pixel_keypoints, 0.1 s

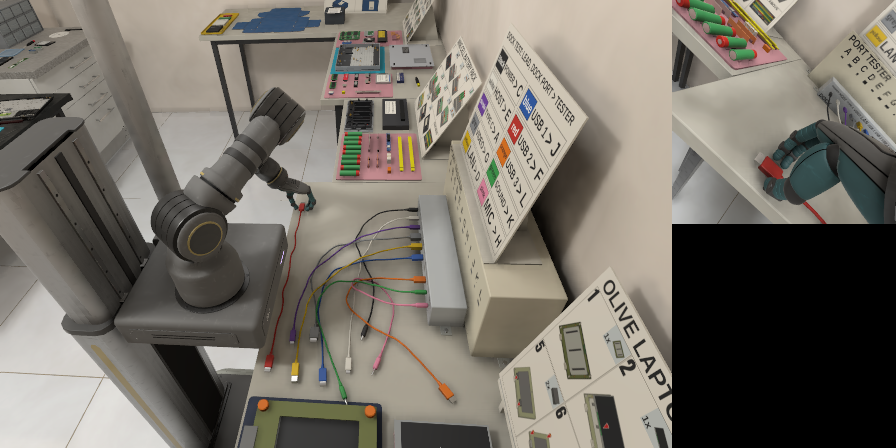R -101 -52 1205, 6 70 71, 100 1 -9, 21, tips 12 22 104, 20 56 105, 5 55 105. Base. Camera 776, -5 -74 -67

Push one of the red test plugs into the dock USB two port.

R460425500460472500470472501t500504500i500496500m500496500 B500500500
